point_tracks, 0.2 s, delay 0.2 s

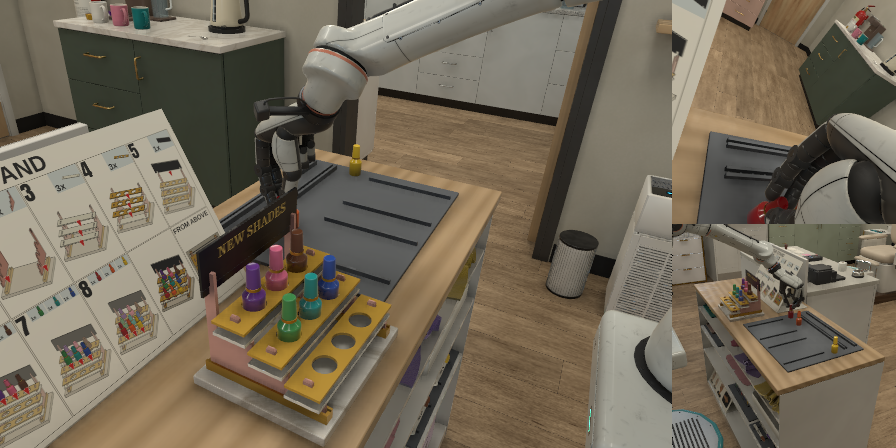R -96 -46 918, -4 87 49, -55 -43 72, 6, tips 21 52 176, 34 79 178, 8 80 178, -14 58 83, -30 58 75. Base. Camera 509, 4 -87 -49
0: (279.6, 131.7, 0.859)
1: (283.9, 199.9, 0.908)
2: (276.9, 194.1, 0.927)
3: (0.021, 0.052, 0.176)
4: (0.034, 0.079, 0.178)
5: (0.008, 0.080, 0.178)
6: (-0.014, 0.058, 0.083)
7: (-0.030, 0.058, 0.075)
base: (0.000, 0.000, 0.000)

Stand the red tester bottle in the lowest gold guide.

0: (295.3, 105.4, 0.780)
1: (297.9, 181.0, 0.832)
2: (292.5, 176.2, 0.847)
3: (0.022, 0.062, 0.173)
4: (0.033, 0.074, 0.176)
5: (0.008, 0.076, 0.176)
6: (-0.014, 0.060, 0.079)
7: (-0.031, 0.059, 0.073)
